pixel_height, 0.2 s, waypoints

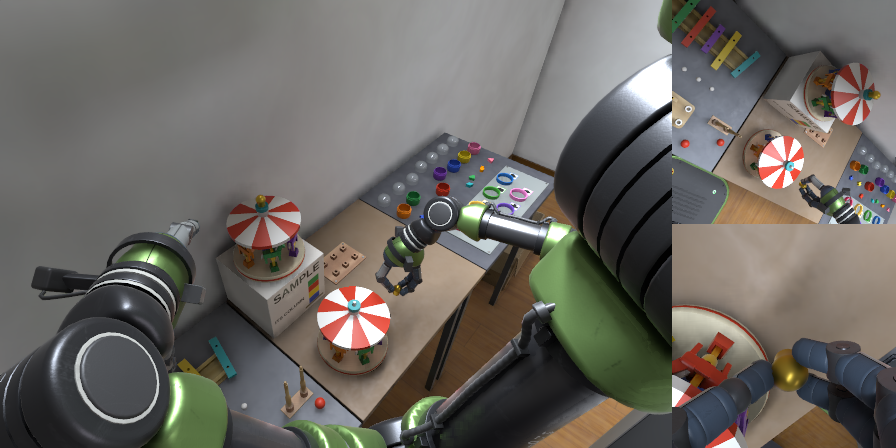R 144 815 623, -5 100 -6, 99 6 12, 9, tips 0 -13 144, 12 13 146, -12 14 147. L -175 372 276, -20 81 55, 16 -52 84, 126, tips 0 75 145, 12 -74 147, -12 -74 147. Base. Camera 934, 0 70 72, 100 0 0

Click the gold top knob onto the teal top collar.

R365286199502495491491t500524487i500478490m500479490 L172293562500500500500 B500500500
